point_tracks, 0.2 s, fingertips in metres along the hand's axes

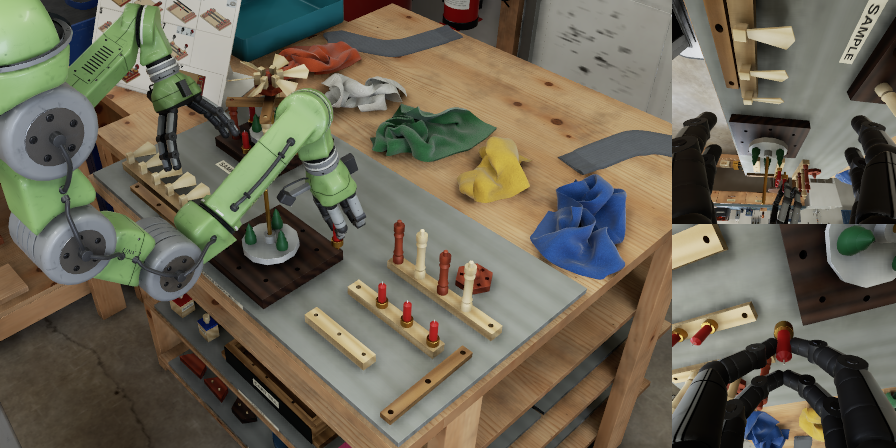R 17 0 1395, 26 66 71, -46 -56 69, 7, tips 18 -11 146, 18 12 146, -18 4 145, -18 -6 145. L -265 -151 1556, 39 87 29, 67 -49 56, 126, tips 18 74 147, 18 -74 147, -18 -74 147, -18 74 147. Base. Camera 1885, -2 -77 -64
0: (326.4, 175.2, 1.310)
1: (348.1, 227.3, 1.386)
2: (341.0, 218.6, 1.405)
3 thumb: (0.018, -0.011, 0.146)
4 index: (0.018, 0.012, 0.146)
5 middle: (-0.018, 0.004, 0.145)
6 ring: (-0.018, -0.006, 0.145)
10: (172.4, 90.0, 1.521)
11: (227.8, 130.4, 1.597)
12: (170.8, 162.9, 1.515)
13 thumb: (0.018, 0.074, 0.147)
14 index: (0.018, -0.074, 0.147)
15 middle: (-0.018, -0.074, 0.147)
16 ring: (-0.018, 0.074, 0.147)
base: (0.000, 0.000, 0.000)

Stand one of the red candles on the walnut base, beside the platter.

0: (307.7, 157.8, 1.345)
1: (329.1, 209.3, 1.421)
2: (324.9, 203.0, 1.436)
3 thumb: (0.018, 0.013, 0.132)
4 index: (0.018, -0.023, 0.124)
5 middle: (-0.018, -0.029, 0.121)
6 ring: (-0.018, 0.027, 0.123)
10: (172.3, 89.9, 1.521)
11: (227.7, 130.4, 1.597)
12: (170.8, 162.8, 1.516)
